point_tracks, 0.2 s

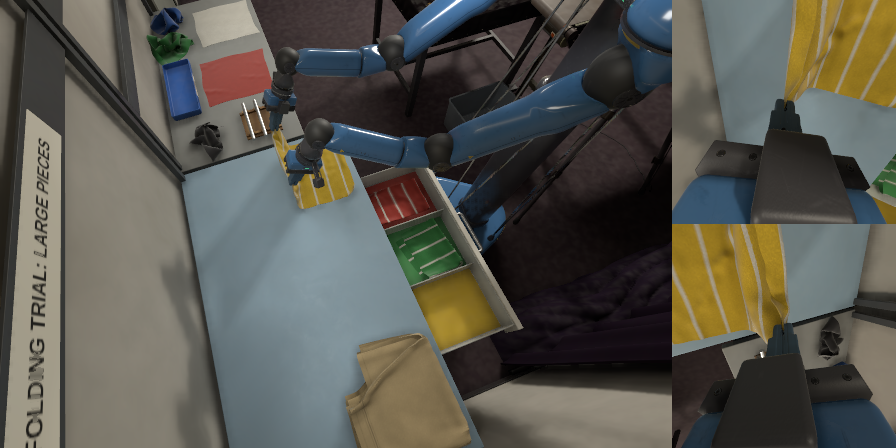R -212 -335 1084, -32 61 72, -83 18 -52, 3. L -132 -136 975, -41 39 82, 89 -4 46, 2. Base. Camera 1826, -4 -41 -91
0: (280.0, 93.1, 0.998)
1: (276.2, 124.9, 1.090)
2: (270.0, 125.0, 1.078)
10: (304.9, 156.7, 0.876)
11: (295.6, 178.9, 0.980)
12: (288.7, 178.8, 0.970)
base: (0.000, 0.000, 0.000)

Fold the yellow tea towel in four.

0: (280.9, 92.6, 0.996)
1: (277.0, 124.3, 1.090)
2: (271.6, 124.5, 1.079)
10: (306.2, 156.1, 0.877)
11: (297.1, 178.4, 0.981)
12: (290.1, 178.2, 0.971)
